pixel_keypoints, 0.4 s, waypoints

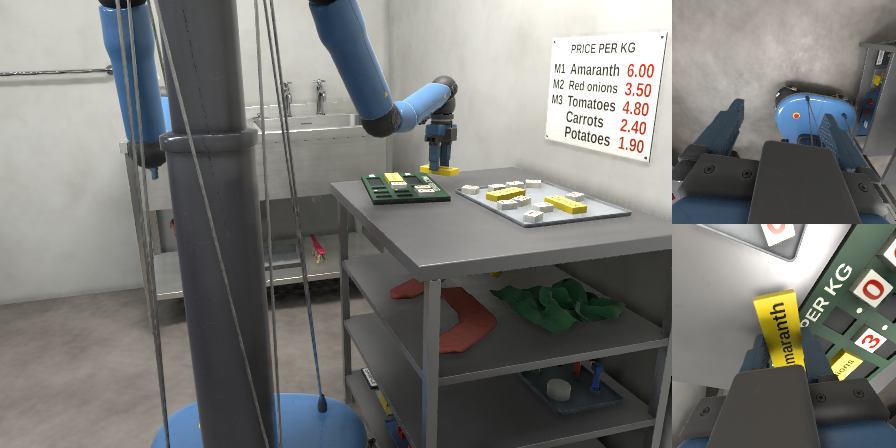R 308 -174 1630, -1 97 25, -72 17 -68, 41. L -495 -149 1651, 3 95 30, 100 -2 -6, 94. Base. Camera 1216, -3 -95 -30

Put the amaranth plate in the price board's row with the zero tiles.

R582353518586413510570412531 L331366500 B500500500
